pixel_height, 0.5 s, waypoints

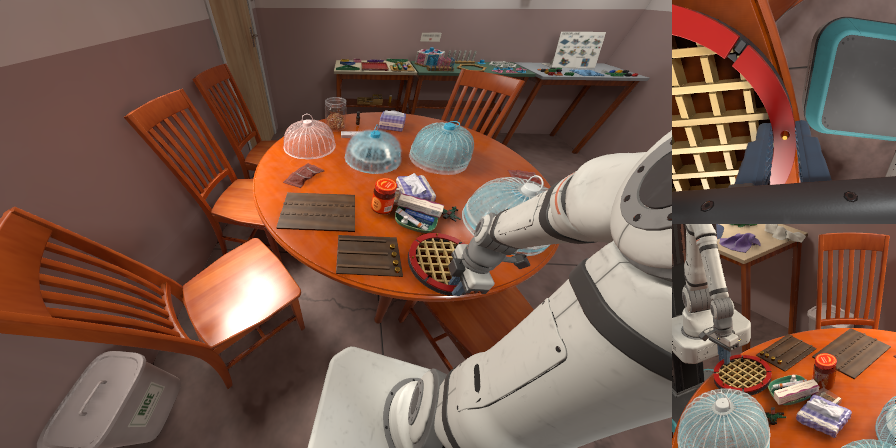R 327 564 292, 0 100 0, -5 0 -100, 19. Camera 597, 0 73 68, 100 0 0

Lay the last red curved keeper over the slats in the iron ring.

R455286031500500500515
